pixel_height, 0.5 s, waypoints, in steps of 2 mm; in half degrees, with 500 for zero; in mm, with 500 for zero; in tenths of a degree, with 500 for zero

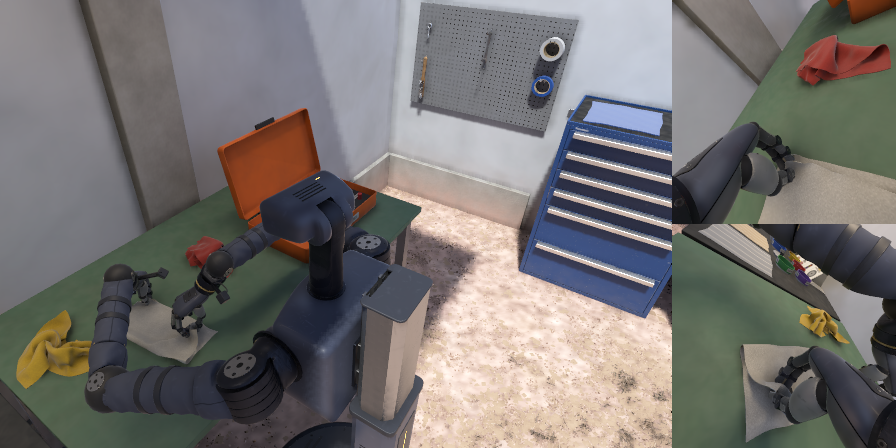R -400 974 852, -3 100 -1, -90 -3 -43, 10, tips 16 36 123, 24 61 125, 6 60 125, -10 42 59, -22 41 53. L -569 973 970, -1 100 4, 27 4 -96, 2, tips 16 -38 124, 24 -56 126, 7 -54 125, -10 -42 58, -21 -40 52. Base. Camera 1803, 0 58 82, 100 -1 0

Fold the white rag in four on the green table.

R193328414500500500540t499478501i500518501m500519500r500499507l501499506 L145297415500500500542t500521500i500480499m500478500r500500506l500501507 B500500500
